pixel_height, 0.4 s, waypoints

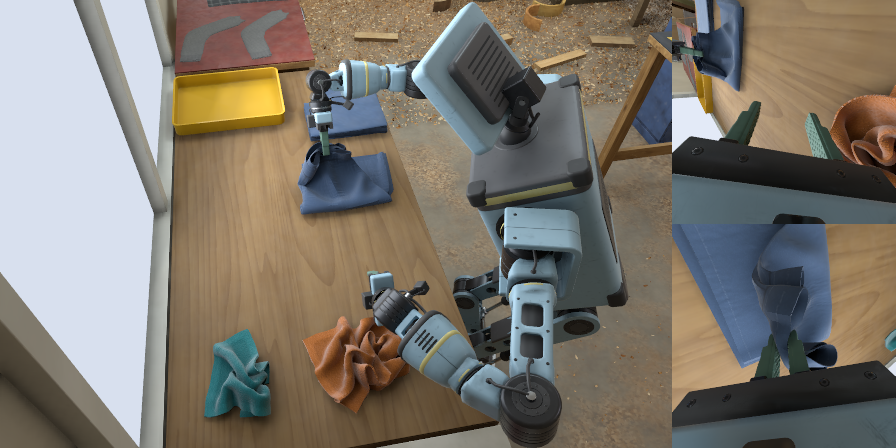R -32 1098 1266, 10 87 -49, 16 -50 -85, 12. L 91 1078 741, -14 67 73, 13 75 -65, 60. Base. Camera 1198, 0 75 66, 100 0 0

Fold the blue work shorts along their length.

R323150064498500500495 L373287121 B500500500
